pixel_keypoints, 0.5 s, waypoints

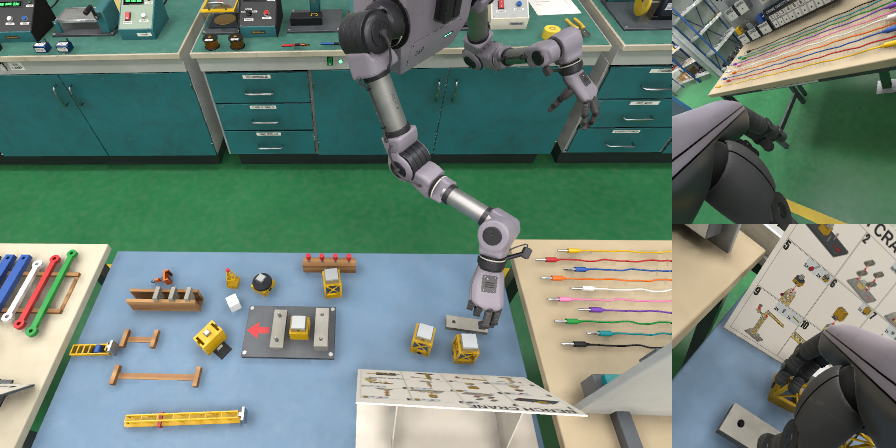R 382 225 1053, 3 61 79, -17 78 -60, 49, tips 15 14 124, 23 78 125, 5 79 125, -11 40 66, -27 38 59. L 729 -336 1286, 4 62 78, -68 -56 48, 96, tips 15 12 123, 26 -105 124, 5 -106 125, -16 -106 122, -40 -102 103. Base. Camera 1802, -4 -62 -79

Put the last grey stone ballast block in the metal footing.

R656618561643633552644665558t500505500i499495500m500495500r500500500l500500500 L746288500t500500500m500500500 B500500500
